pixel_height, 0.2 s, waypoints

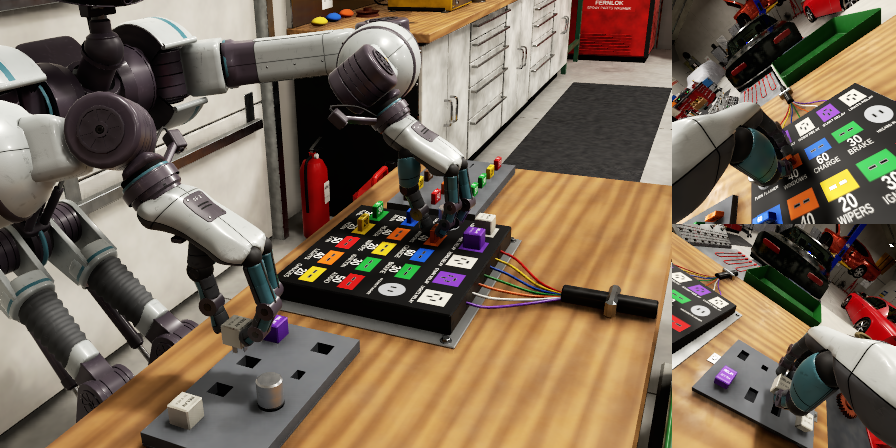R -131 429 734, 2 100 -1, 90 -3 -44, 23, tips 21 36 153, 34 80 155, 9 79 155. L 137 460 1071, 5 100 -2, -89 5 44, 7, tips 21 -46 153, 33 -73 154, 10 -74 154. Base. Camera 525, -2 39 92, 100 4 0

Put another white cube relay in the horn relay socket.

R275297105500500500485t501517496i499492498m499491497 L434201093500500500503t500503500i500497500m500497500 B500500500
